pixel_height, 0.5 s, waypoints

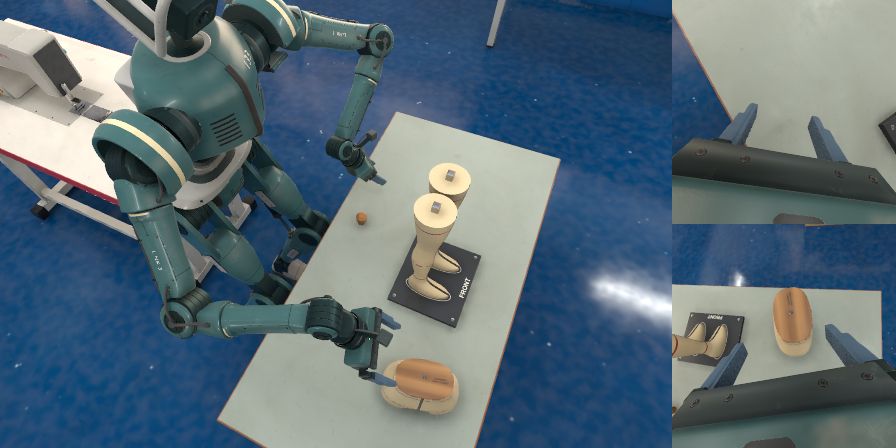R 60 923 265, 61 78 -9, -15 0 -99, 109. L 62 1094 890, 53 82 22, 38 0 -92, 72. Base. Camera 1175, -5 84 54, 100 6 0

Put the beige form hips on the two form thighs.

R396365222500504499500 L376172081 B500500500
